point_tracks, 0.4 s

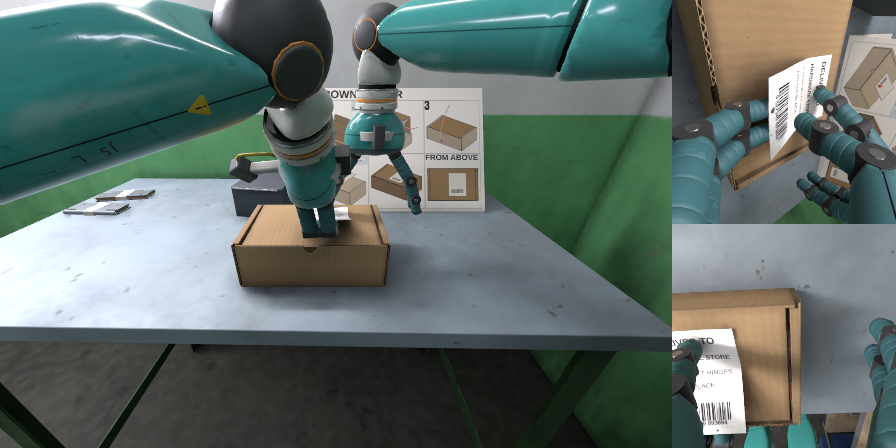R 61 -34 448, 2 89 46, 100 -2 0, 126, tips 0 -76 145, 12 74 146, -12 74 147. L -16 -15 376, 9 41 91, 1 -91 41, 16, tips 0 17 145, 12 -15 146, -12 -16 147. Base. Camera 268, 0 -89 -47
0: (374.0, 129.7, 0.392)
1: (327.8, 204.1, 0.448)
2: (412.9, 202.4, 0.448)
3: (0.000, -0.076, 0.145)
4: (0.012, 0.074, 0.146)
5: (-0.012, 0.074, 0.147)
10: (308.4, 159.6, 0.267)
11: (324.2, 201.4, 0.383)
12: (323.6, 223.5, 0.369)
13: (0.000, 0.017, 0.145)
14: (0.012, -0.015, 0.146)
15: (-0.012, -0.016, 0.147)
base: (0.000, 0.000, 0.000)

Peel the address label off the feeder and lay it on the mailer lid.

0: (371.5, 134.4, 0.395)
1: (330.8, 209.0, 0.451)
2: (411.1, 204.9, 0.449)
3: (0.000, -0.071, 0.147)
5: (-0.012, 0.074, 0.146)
10: (307.0, 159.3, 0.263)
11: (323.4, 200.1, 0.380)
12: (322.7, 226.0, 0.363)
13: (0.000, 0.018, 0.145)
14: (0.012, -0.022, 0.146)
15: (-0.012, -0.018, 0.147)
